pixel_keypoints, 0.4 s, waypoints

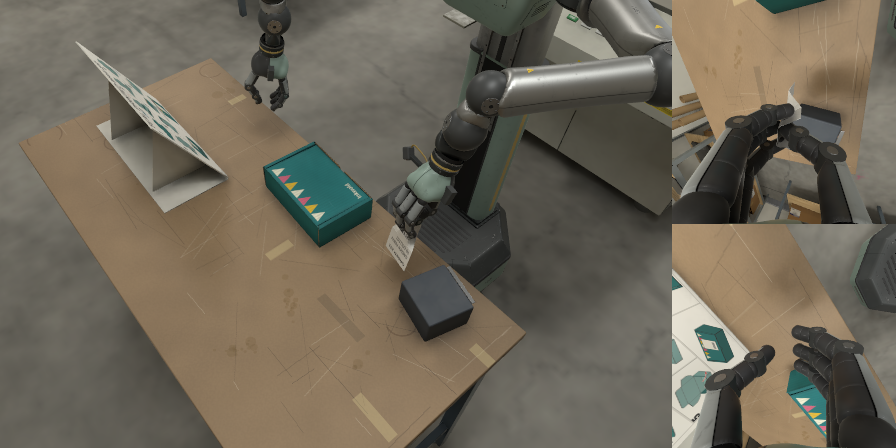R -183 -329 1388, -18 61 77, 98 3 21, 20, tips 0 -20 145, 23 18 146, 0 18 146, -23 18 147. L 147 -1 1067, -34 71 62, 82 -10 56, 0, tips 0 3 144, 23 2 144, 0 -9 147, -23 -1 146. Base. Camera 1053, 1 -61 -79

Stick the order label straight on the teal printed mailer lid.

R434255500420312499438313500t500500500i500500500m500500500r500500500 L543372566523440556516441555t500492496i500501500m500516493r500500500 B500500500
